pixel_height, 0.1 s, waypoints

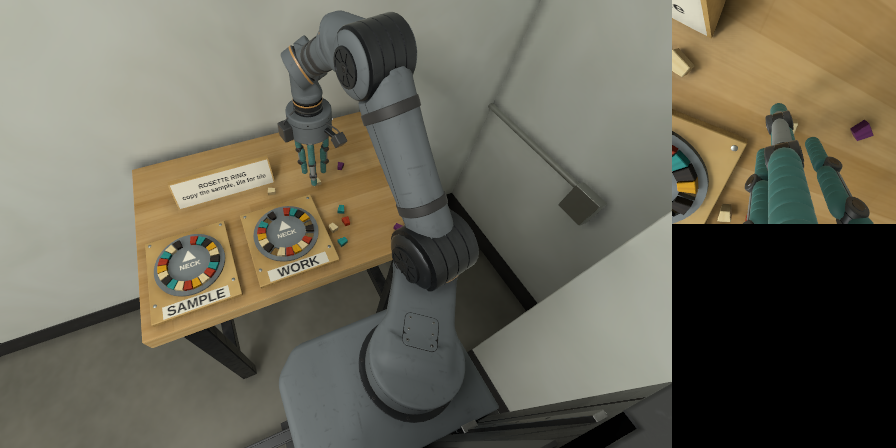R -59 635 597, 0 100 -1, -4 1 100, 42. Base. Head -22 56. Camera 682, 0 83 56, 100 0 0

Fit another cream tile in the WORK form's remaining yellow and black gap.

R315173040501499500488 B500500500 E500499
